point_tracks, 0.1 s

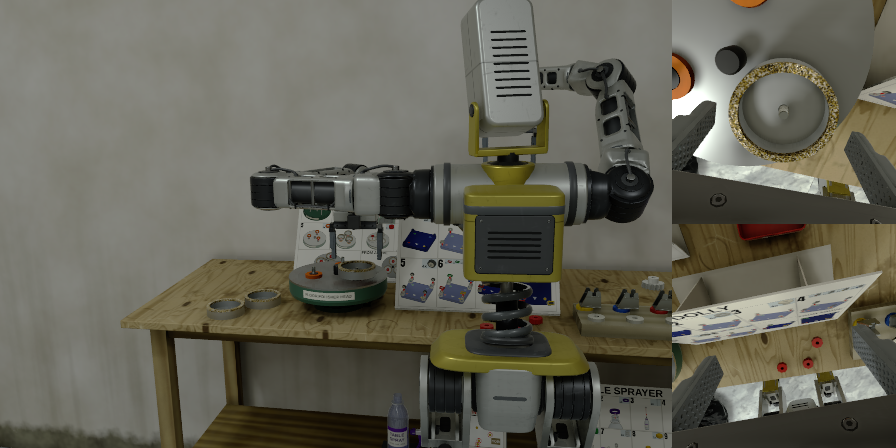R 455 -167 1708, 3 98 22, 99 1 -17, 110. L 55 80 1712, 3 98 21, 98 1 -17, 110. Base. Camera 594, -3 -98 -21
0: (509.4, 113.4, 1.682)
1: (482.8, 159.8, 1.719)
2: (533.8, 159.4, 1.697)
10: (354.7, 208.6, 1.687)
11: (380.2, 253.8, 1.701)
12: (331.5, 252.9, 1.724)
base: (0.000, 0.000, 0.000)

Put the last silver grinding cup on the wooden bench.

0: (509.4, 113.4, 1.682)
1: (482.8, 159.8, 1.719)
2: (533.8, 159.3, 1.697)
10: (354.7, 209.0, 1.687)
11: (380.2, 254.1, 1.701)
12: (331.5, 253.2, 1.724)
